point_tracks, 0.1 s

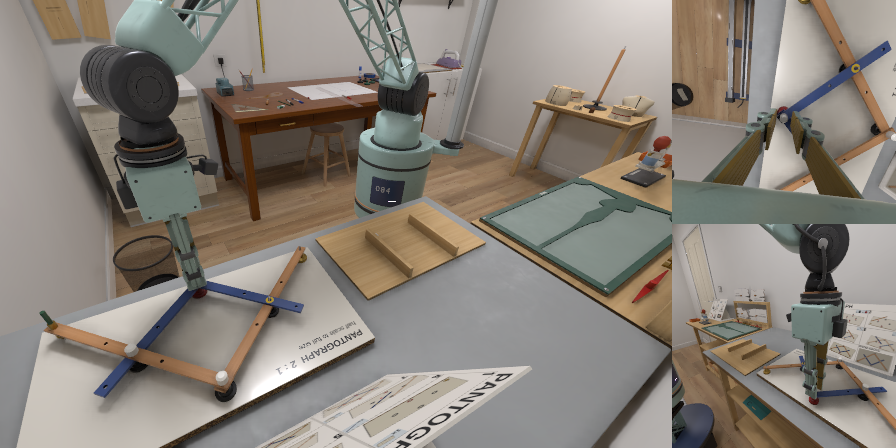R -279 92 601, -3 81 58, 52 51 -68, 30. Base. Camera 512, 3 -81 -58
0: (175.1, 219.8, 0.531)
1: (189.1, 262.6, 0.618)
2: (194.3, 278.4, 0.584)
base: (0.000, 0.000, 0.000)

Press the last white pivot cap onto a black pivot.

0: (174.3, 217.4, 0.528)
1: (188.5, 260.7, 0.615)
2: (193.7, 276.5, 0.581)
